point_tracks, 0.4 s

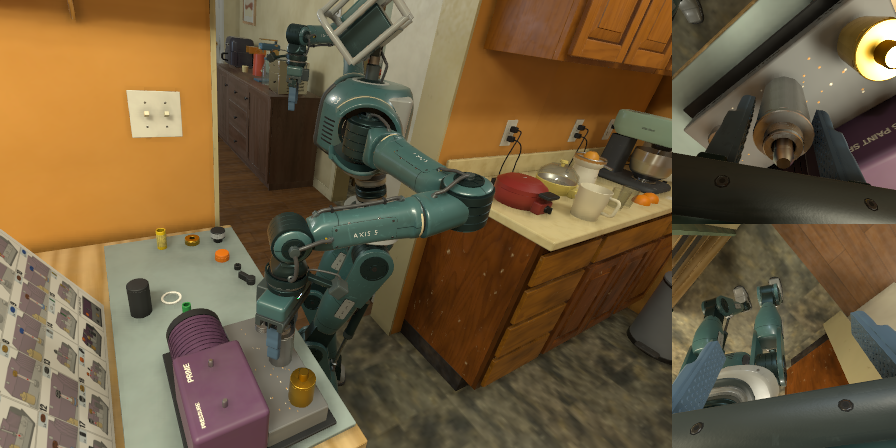R -147 -412 1266, -13 87 47, -2 -48 88, 110. L -95 202 650, -13 87 47, -33 41 -85, 49. Base. Camera 604, 13 -87 -47
0: (294.9, 64.3, 1.209)
1: (290.3, 106.0, 1.209)
2: (293.6, 98.6, 1.323)
10: (285.2, 283.9, 0.593)
11: (271.3, 352.5, 0.620)
12: (289.4, 325.6, 0.679)
base: (0.000, 0.000, 0.000)

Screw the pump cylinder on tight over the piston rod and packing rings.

0: (294.9, 64.0, 1.209)
1: (290.2, 105.7, 1.208)
2: (293.5, 98.3, 1.323)
10: (285.2, 283.8, 0.593)
11: (276.3, 349.1, 0.628)
12: (284.8, 328.2, 0.672)
